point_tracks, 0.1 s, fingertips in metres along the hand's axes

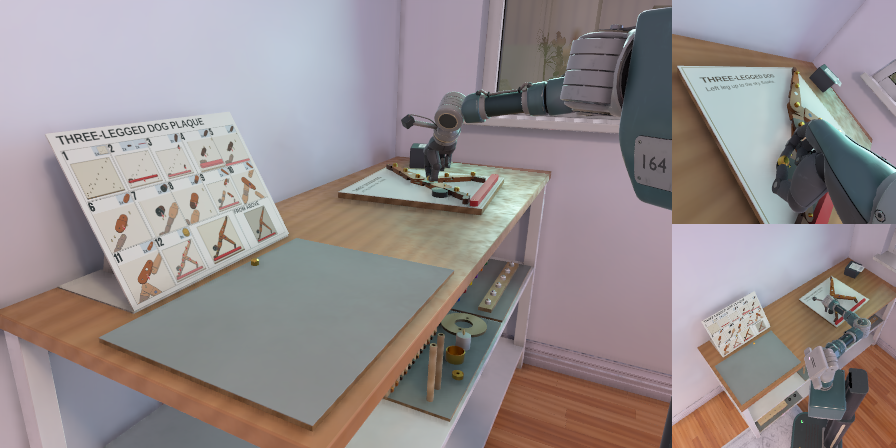R 255 -113 1349, -1 95 31, -2 -31 95, 3, tips 18 33 106, 19 59 108, 7 45 65, -10 42 58, -22 41 52. Base. Camera 368, 0 -95 -31
0: (433.3, 136.1, 1.313)
1: (430.9, 182.0, 1.338)
2: (429.1, 180.0, 1.360)
3 thumb: (0.018, 0.033, 0.106)
4 index: (0.019, 0.059, 0.108)
5 middle: (0.007, 0.045, 0.065)
6 ring: (-0.010, 0.042, 0.058)
7 little: (-0.022, 0.041, 0.052)
base: (0.000, 0.000, 0.000)

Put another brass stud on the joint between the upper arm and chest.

0: (443.5, 134.8, 1.358)
1: (440.6, 179.0, 1.385)
2: (440.2, 177.5, 1.404)
3 thumb: (0.018, 0.035, 0.105)
4 index: (0.019, 0.056, 0.106)
5 middle: (0.007, 0.044, 0.065)
7 little: (-0.021, 0.041, 0.053)
